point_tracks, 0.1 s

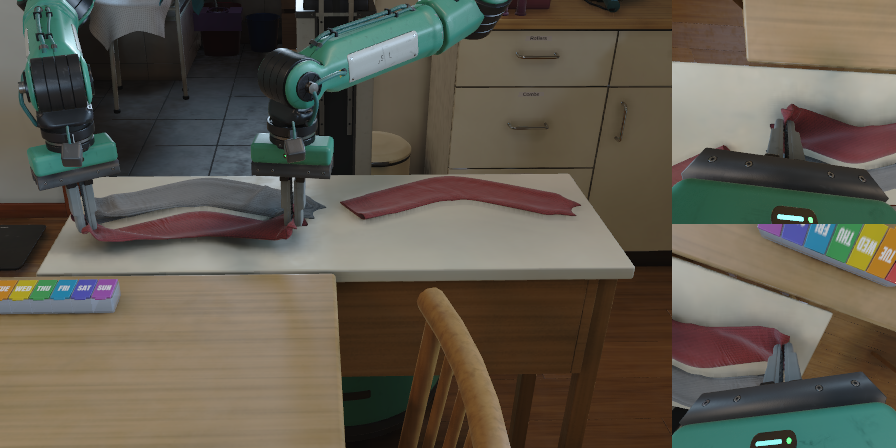R -362 -3 1116, 1 87 49, -86 25 -44, 4. L -62 -11 1133, -1 88 47, -100 -6 8, 4. Base. Camera 1377, 1 -88 -48
0: (70.0, 144.1, 1.057)
1: (92.9, 218.5, 1.121)
2: (76.3, 222.7, 1.111)
10: (291.5, 139.3, 1.077)
11: (284.6, 215.0, 1.134)
12: (300.7, 215.9, 1.132)
base: (0.000, 0.000, 0.000)

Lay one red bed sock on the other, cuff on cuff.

0: (71.3, 126.7, 1.054)
1: (94.2, 202.3, 1.118)
2: (78.0, 206.2, 1.107)
10: (293.6, 121.6, 1.073)
11: (286.0, 198.2, 1.131)
12: (303.1, 199.2, 1.130)
base: (0.000, 0.000, 0.001)
